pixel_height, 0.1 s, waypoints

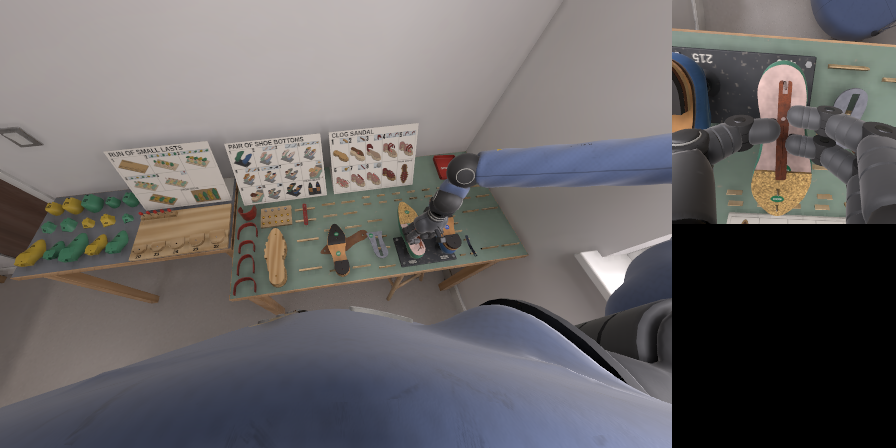R 321 800 382, 0 100 1, -99 0 -15, 5, tips 0 -15 158, 15 12 161, -15 12 160. Base. Camera 944, 0 87 49, 100 0 0

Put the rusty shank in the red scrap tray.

R419235164499500500495t500502499i500497498m500499500 B500501500
